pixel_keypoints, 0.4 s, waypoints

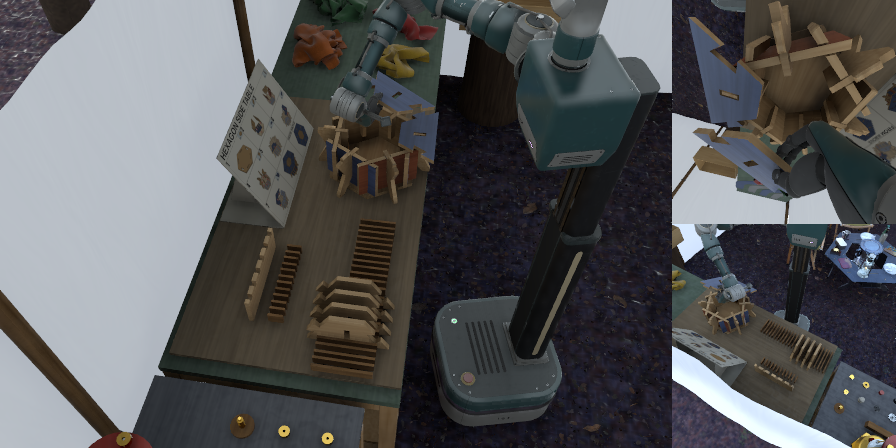R 120 -352 1749, 48 -64 60, -14 62 77, 7, tips 16 34 124, 24 56 126, 6 56 125, -10 43 56, -22 42 51. Base. Camera 2191, -4 -63 -78

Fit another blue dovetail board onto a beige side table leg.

R529340539548304538547311534t501516495i497490496m499494498r500500500l500500500 B500500500
